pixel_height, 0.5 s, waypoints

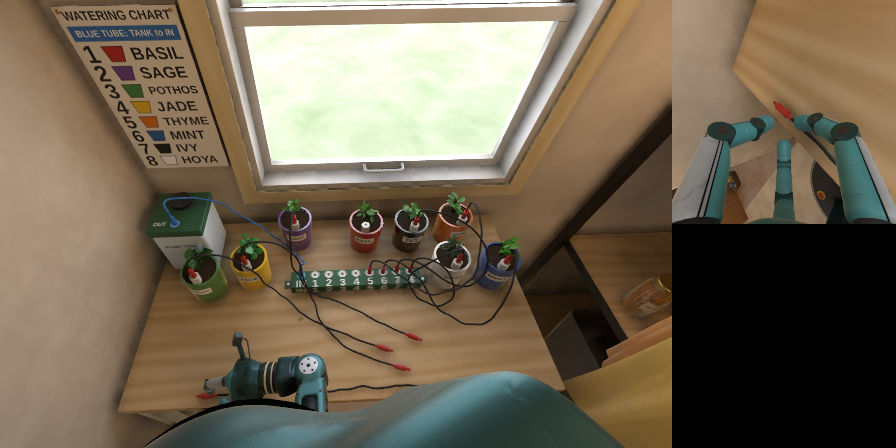R -262 825 163, -70 72 -2, 72 70 2, 28, tips 0 -22 153, 20 11 152, -20 11 152. Base. Head -40 52. Camera 874, 0 78 62, 100 0 0

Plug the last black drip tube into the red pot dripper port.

R220391041500500499501t500500500i500500500m500500500 B500500500 E500500
